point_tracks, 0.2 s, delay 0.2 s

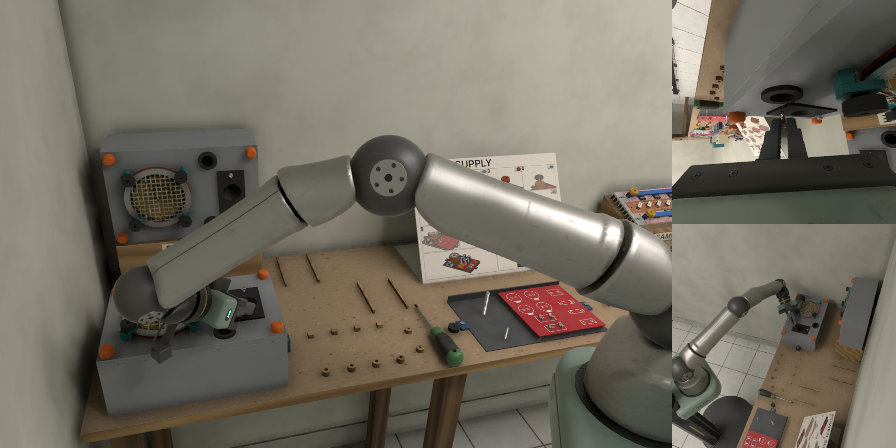R -160 143 864, 44 22 87, -82 -29 49, 8. Base. Camera 670, 4 -89 -45
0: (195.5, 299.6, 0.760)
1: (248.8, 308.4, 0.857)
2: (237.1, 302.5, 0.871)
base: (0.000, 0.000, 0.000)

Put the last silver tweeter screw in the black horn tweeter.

0: (196.1, 304.6, 0.764)
1: (247.4, 312.1, 0.863)
2: (239.0, 307.8, 0.873)
